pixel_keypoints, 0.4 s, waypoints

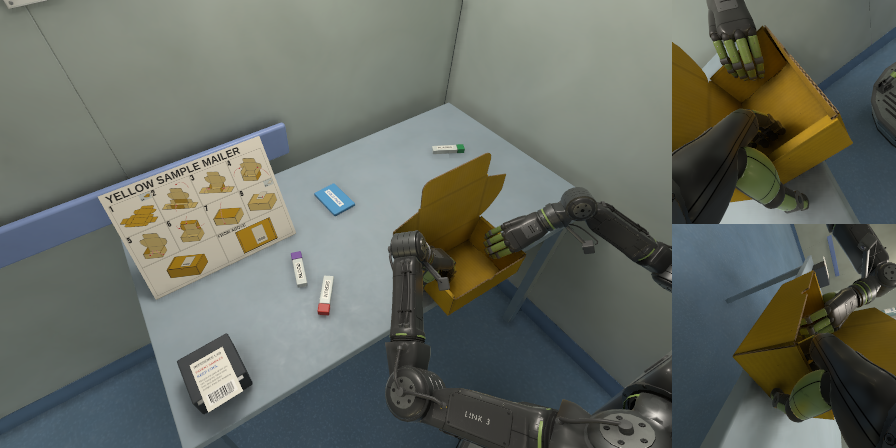R 440 68 1074, -27 32 91, -84 38 -39, 23, tips 16 33 122, 21 72 126, 4 71 125, -12 68 122, -27 69 109. L 251 155 1028, -1 68 73, -86 36 -36, 84, tips 15 3 124, 21 -97 125, 4 -96 124, -13 -91 122, -28 -92 108. Base. Camera 1687, -5 -66 -75

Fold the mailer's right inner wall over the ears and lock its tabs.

R693514498665531496658537502t500510498i499489498m500496499r500497499l500499500 L605549510580604507609582507t501499500i500501500m500501501r500500500l500500500 B500500500
